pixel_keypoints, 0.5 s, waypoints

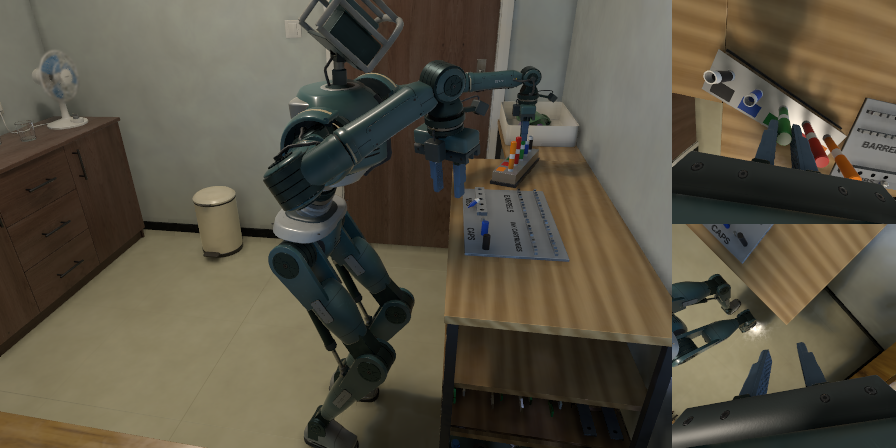R 216 -70 940, 18 82 55, 70 29 -65, 36. L 667 -311 1744, 7 89 45, -23 45 -86, 18. Base. Camera 1486, -5 -89 -45

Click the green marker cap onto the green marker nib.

R608357501600438501624448501 L690312497686364502686362493
